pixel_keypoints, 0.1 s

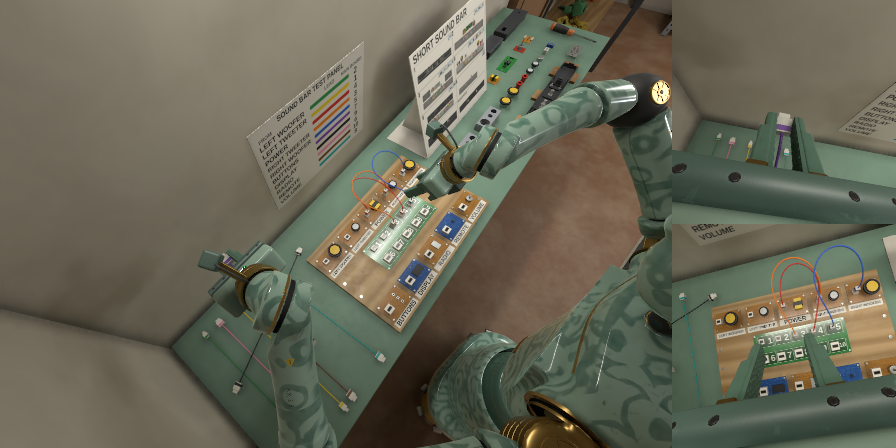R 187 -91 708, -35 15 93, 63 -70 34, 44. L -198 67 554, -62 -19 76, 63 -69 35, 17. Base. Camera 869, -6 -49 -87

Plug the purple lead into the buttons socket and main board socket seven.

R606434467563471472578443473 L422589465397549466389562476 B500500500
